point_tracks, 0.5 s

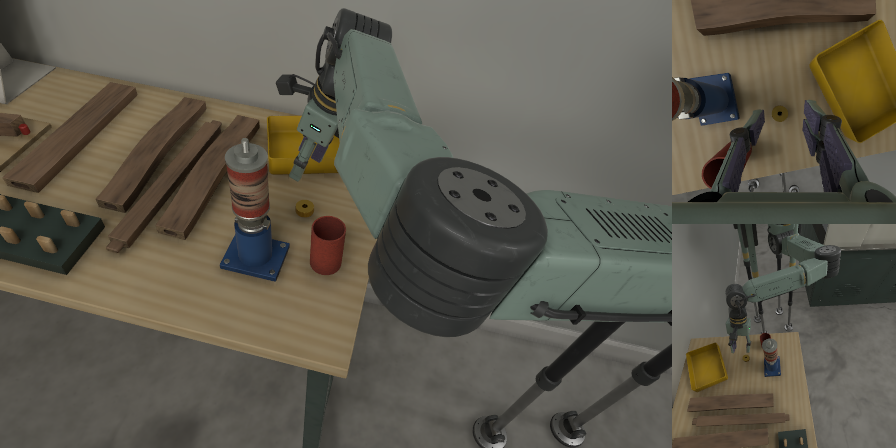R -53 -110 764, -33 49 81, 39 -71 59, 50. Base. Camera 625, 8 -67 -74
0: (326.1, 111.0, 0.667)
1: (295.3, 172.3, 0.744)
2: (312.7, 146.7, 0.785)
base: (0.000, 0.000, 0.000)

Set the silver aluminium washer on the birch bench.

0: (336.6, 60.0, 0.580)
1: (287.9, 123.3, 0.659)
2: (308.7, 95.7, 0.696)
